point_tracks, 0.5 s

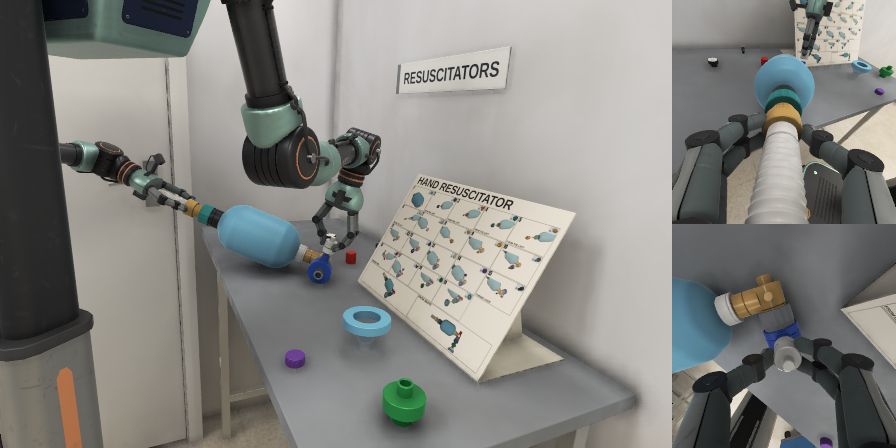R -14 43 990, -30 92 26, 89 36 -26, 17, tips 0 -16 143, 12 18 146, -12 18 146. L -382 -45 1064, 86 51 3, -5 14 -99, 32, tips 0 24 144, 12 -25 146, -12 -24 146. Base. Camera 396, 4 -97 -25
0: (344.6, 193.5, 0.958)
1: (322.5, 238.1, 0.994)
2: (336.2, 243.9, 0.985)
3: (0.000, -0.016, 0.143)
4: (0.012, 0.018, 0.146)
5: (-0.012, 0.018, 0.146)
10: (143.9, 181.5, 1.060)
11: (181.1, 206.5, 1.039)
12: (189.2, 204.4, 1.090)
13: (0.000, 0.024, 0.144)
14: (0.012, -0.025, 0.146)
15: (-0.012, -0.024, 0.146)
base: (0.000, 0.000, 0.000)

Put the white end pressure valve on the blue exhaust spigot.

0: (344.6, 194.8, 0.961)
1: (324.7, 240.2, 0.995)
2: (332.8, 243.8, 0.989)
3: (0.000, 0.017, 0.124)
4: (0.012, -0.015, 0.128)
5: (-0.012, -0.015, 0.128)
10: (144.0, 181.4, 1.061)
11: (182.3, 206.1, 1.047)
12: (188.1, 204.6, 1.083)
13: (0.000, -0.014, 0.124)
14: (0.012, 0.008, 0.132)
15: (-0.012, 0.007, 0.132)
base: (0.000, 0.000, 0.001)
